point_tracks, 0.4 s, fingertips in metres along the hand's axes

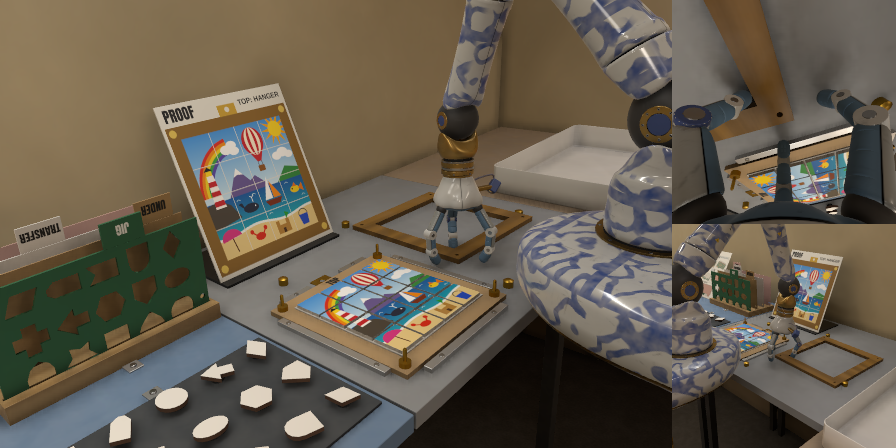R 232 53 1123, 6 96 27, -2 27 -96, 83, tips 0 -49 146, 43 25 147, -43 24 147. Base. Camera 1321, -6 -93 -37
0: (456.6, 189.3, 1.091)
1: (452.0, 242.5, 1.172)
2: (461.6, 259.5, 1.073)
3 thumb: (0.000, -0.049, 0.146)
4 index: (0.043, 0.025, 0.147)
5 middle: (-0.043, 0.024, 0.147)
base: (0.000, 0.000, 0.000)

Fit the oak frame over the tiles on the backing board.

0: (456.0, 192.1, 1.093)
1: (451.5, 245.1, 1.175)
2: (461.2, 262.2, 1.074)
3 thumb: (0.000, -0.050, 0.147)
5 middle: (-0.044, 0.025, 0.147)
